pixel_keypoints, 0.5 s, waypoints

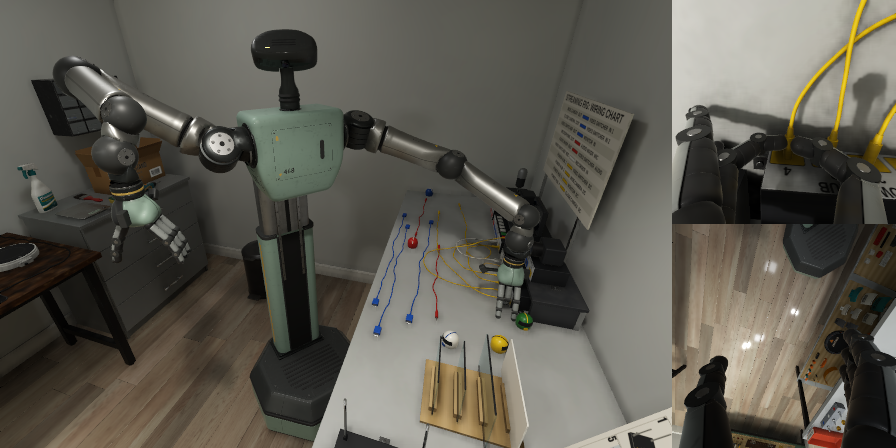R -429 70 742, 2 88 47, 100 -6 8, 126, tips 0 -75 145, 23 74 147, 0 74 147, -23 74 147. L 570 260 1094, 1 90 43, 33 -41 85, 2, tips 0 16 129, 23 -87 141, 0 -4 132, -23 -79 145. Base. Camera 764, -2 -89 -46

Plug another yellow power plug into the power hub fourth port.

R300473500283547499348540500m500500500r500500500 L673568500665610496665614504t500487493i500498499m500520484r500501500 B500500500
